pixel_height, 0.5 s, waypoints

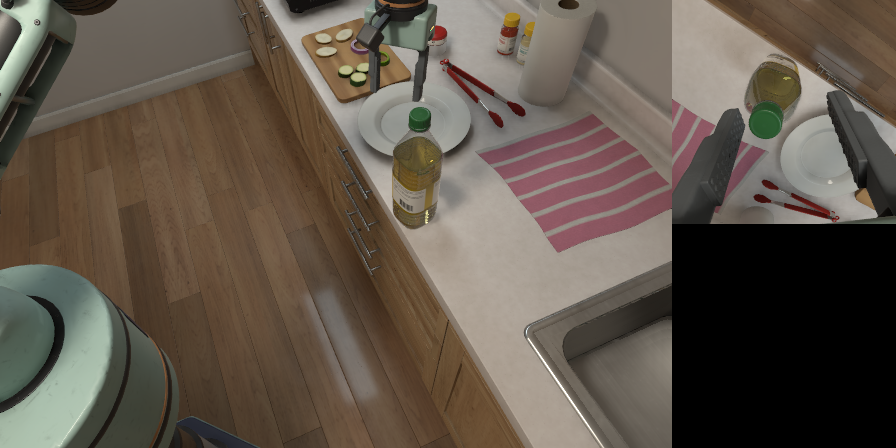R 46 478 582, -6 99 -12, -91 0 42, 56. Camera 821, -8 81 58, 100 9 0

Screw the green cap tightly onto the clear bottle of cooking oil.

done
